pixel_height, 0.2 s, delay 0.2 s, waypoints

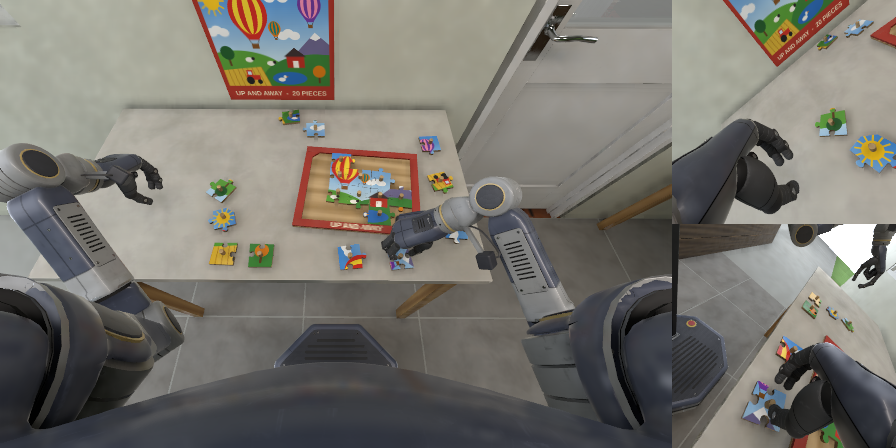R 158 579 231, 0 100 0, -100 0 -5, 26, tips 15 26 124, 24 67 125, 6 67 125, -10 40 66, -21 39 59. L -425 499 347, 0 100 0, 0 0 -100, 26, tips 15 -26 124, 24 -68 125, 6 -67 125, -10 -40 66, -21 -40 59. Base. Head 0 62. Camera 636, 0 88 47, 100 0 0

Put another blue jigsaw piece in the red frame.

R402251044500505500500t500500500i500499500m500500500r500500500l501500499 L150191136500500500499t500499500i500500500m500500500r500500500l500500500 B500500500
